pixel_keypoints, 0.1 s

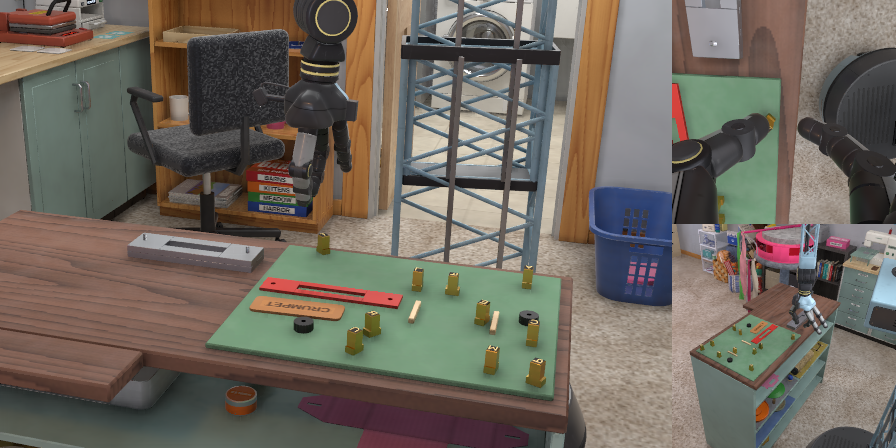R -44 -60 1442, -10 93 36, 26 -32 91, 26, tips 0 -26 176, 30 125 157, 0 23 178, -30 121 160. Camera 1359, 3 -94 -35

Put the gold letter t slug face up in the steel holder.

R485341500478454502480442499t500500500i500500500m500500500r500504496
